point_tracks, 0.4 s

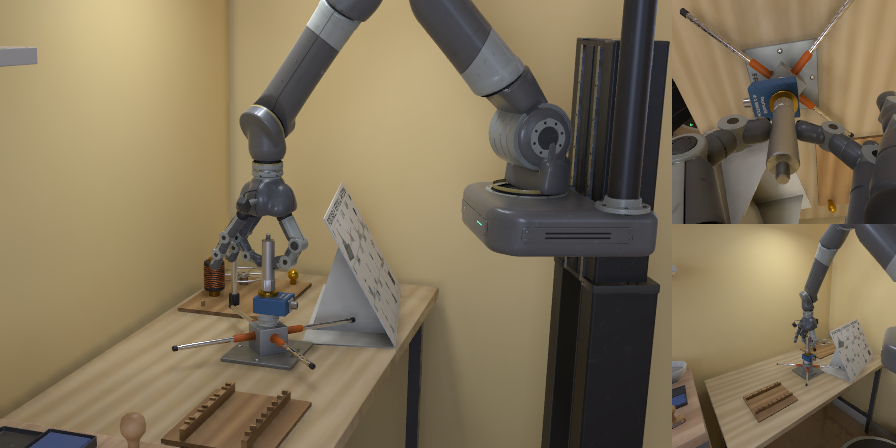R -132 81 1771, -1 97 22, -89 -11 45, 20, tips 0 -23 158, 30 103 173, 0 20 159, -30 105 172. Base. Camera 656, 2 -97 -22
0: (266.7, 203.9, 1.745)
1: (275.7, 265.8, 1.763)
2: (258.3, 263.1, 1.780)
3: (0.000, -0.023, 0.158)
4: (0.030, 0.103, 0.173)
5: (0.000, 0.020, 0.159)
6: (-0.030, 0.105, 0.172)
base: (0.000, 0.000, 0.000)

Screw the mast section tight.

0: (267.7, 204.0, 1.745)
1: (268.5, 266.2, 1.760)
2: (266.7, 262.8, 1.784)
3: (0.000, -0.018, 0.155)
4: (0.030, 0.097, 0.176)
5: (0.000, 0.011, 0.156)
6: (-0.030, 0.102, 0.173)
